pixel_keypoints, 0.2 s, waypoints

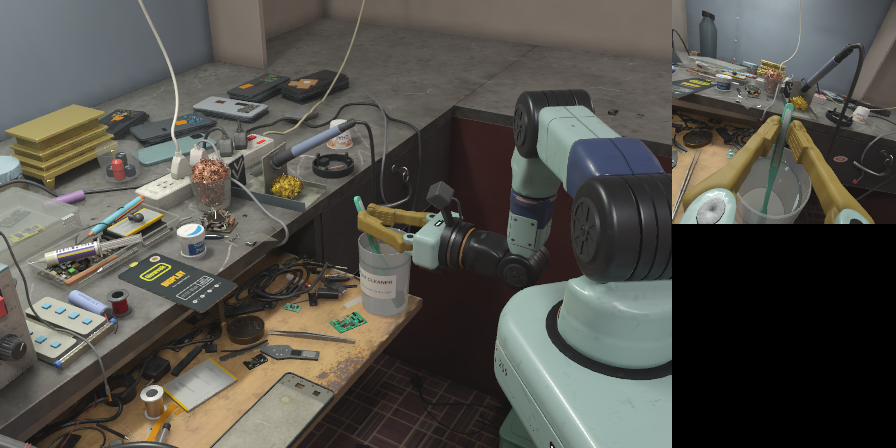R 50 -7 977, -83 -26 50, 56 -42 71, 8. Camera 616, -3 -87 -49

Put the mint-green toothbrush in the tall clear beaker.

R611526500525502492543481508
